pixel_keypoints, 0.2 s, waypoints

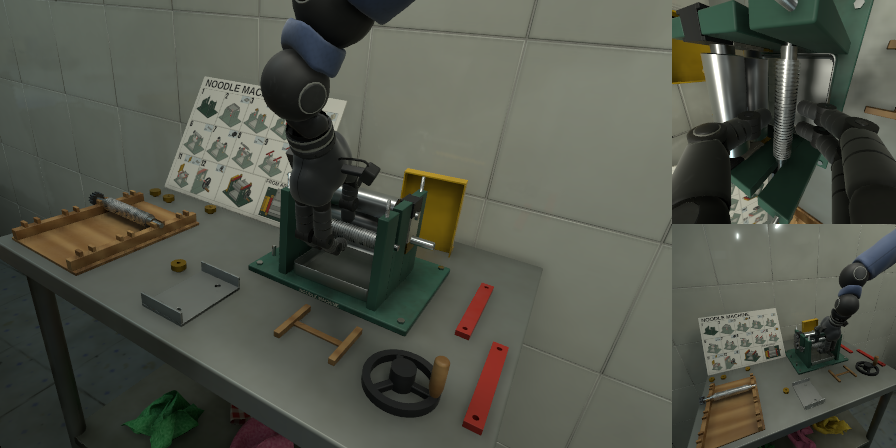R 5 3 667, 19 60 78, -48 75 -46, 32, tips 0 -28 177, 15 26 178, -15 27 178. Camera 1193, 8 -91 -42

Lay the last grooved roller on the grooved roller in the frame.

R483390457509454466492494461t500498500i500501501m500501500
